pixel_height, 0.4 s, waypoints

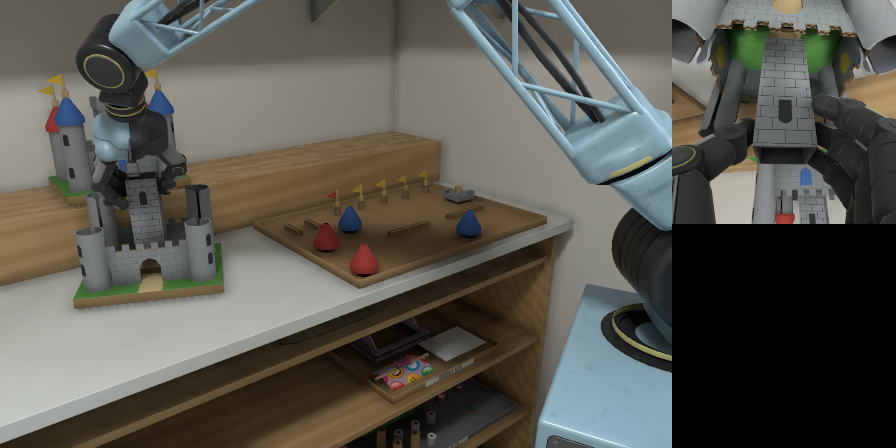R -348 271 965, -14 84 53, -97 -2 -23, 47, tips 0 -37 176, 30 34 178, 0 34 178, -30 34 178. Camera 455, -1 34 94, 100 2 0

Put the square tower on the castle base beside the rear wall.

R143193169500500501486t500507499i500496499m500496499r500496499
